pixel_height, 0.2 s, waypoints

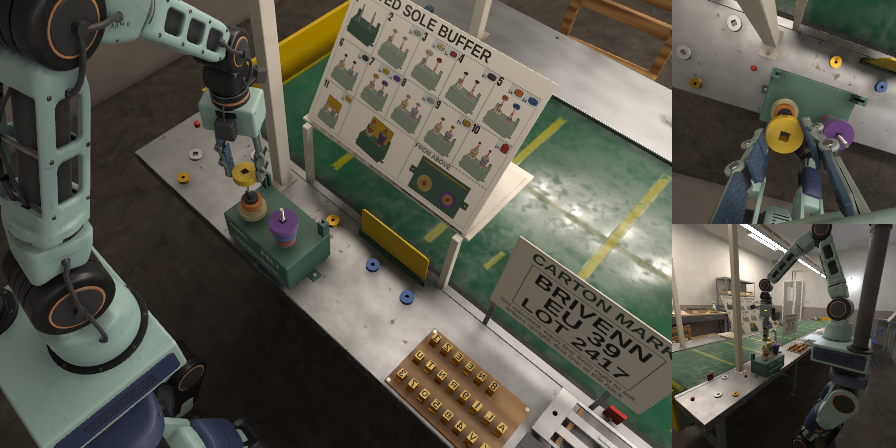R -172 826 697, -1 100 0, 98 1 -21, 48. Base. Camera 1060, 0 82 57, 100 0 0

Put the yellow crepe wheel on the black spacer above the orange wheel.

R245171222500500500490 B500500500
